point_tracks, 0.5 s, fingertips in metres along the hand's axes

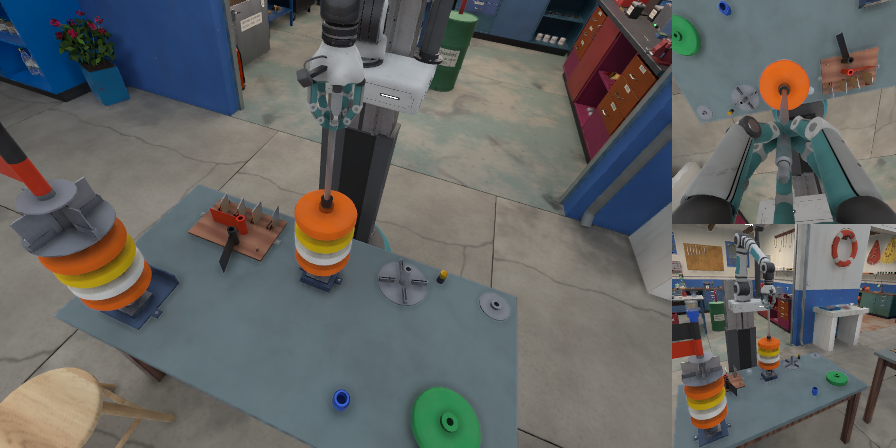R -6 -213 645, -7 67 74, -4 -75 66, 11, tips 0 -14 146, 13 -5 146, 8 11 146, -8 11 146, -13 -4 146. Base. Camera 913, 8 -67 -74
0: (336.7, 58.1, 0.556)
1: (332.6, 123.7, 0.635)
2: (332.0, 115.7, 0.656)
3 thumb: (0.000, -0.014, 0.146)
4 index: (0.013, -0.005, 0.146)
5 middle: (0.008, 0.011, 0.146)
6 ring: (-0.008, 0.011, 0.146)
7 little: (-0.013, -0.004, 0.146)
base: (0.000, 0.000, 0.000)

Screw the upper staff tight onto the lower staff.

0: (336.7, 57.6, 0.555)
1: (332.6, 125.0, 0.630)
2: (332.0, 113.8, 0.659)
3 thumb: (0.000, -0.020, 0.146)
4 index: (0.019, -0.006, 0.146)
5 middle: (0.012, 0.016, 0.146)
6 ring: (-0.012, 0.017, 0.146)
7 little: (-0.020, -0.006, 0.146)
